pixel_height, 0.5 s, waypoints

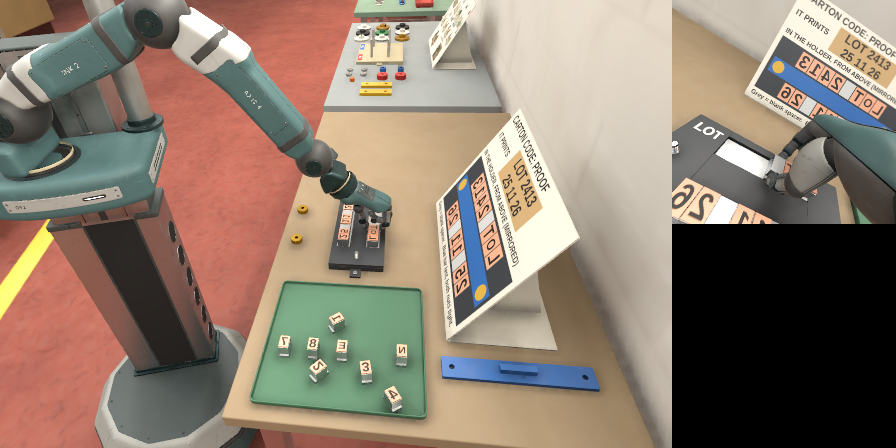R 60 632 764, 5 98 19, 97 -1 -24, 11, tips 15 27 125, 15 63 125, 6 44 71. Base. Camera 671, -3 63 77, 100 5 0

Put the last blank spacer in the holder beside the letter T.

R374224036500500500504t500496500i500503500m500500500 B500500500
